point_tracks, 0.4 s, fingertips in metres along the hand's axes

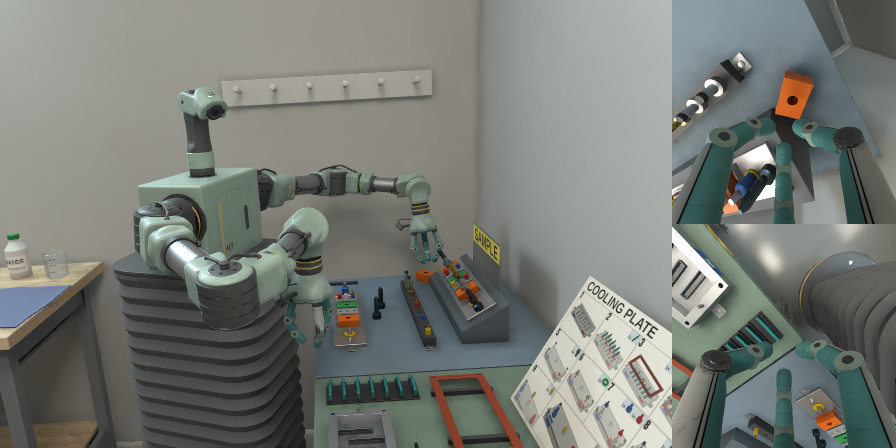R -48 241 1156, 6 97 25, -37 -21 91, 30, tips 0 -22 147, 20 12 147, -20 12 147. L 305 113 1783, 18 98 8, 12 -10 99, 23, tips 0 20 147, 17 -10 147, -17 -10 146. Base. Camera 1502, -6 -97 -25
0: (308.5, 283.0, 1.126)
1: (316.3, 340.5, 1.133)
2: (308.7, 331.3, 1.178)
3 thumb: (0.000, -0.022, 0.147)
4 index: (0.020, 0.012, 0.147)
5 middle: (-0.020, 0.012, 0.147)
10: (421.5, 221.4, 1.774)
11: (427.1, 256.1, 1.804)
12: (427.8, 258.2, 1.762)
13 thumb: (0.000, 0.020, 0.147)
14 index: (0.017, -0.010, 0.147)
15 middle: (-0.017, -0.010, 0.146)
base: (0.000, 0.000, 0.000)

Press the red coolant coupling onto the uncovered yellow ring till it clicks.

0: (308.5, 283.2, 1.126)
1: (316.4, 340.7, 1.133)
2: (308.7, 331.4, 1.178)
5 middle: (-0.019, 0.012, 0.147)
10: (442.4, 227.0, 1.780)
11: (448.1, 261.2, 1.812)
12: (450.8, 263.3, 1.769)
15 middle: (-0.017, -0.010, 0.147)
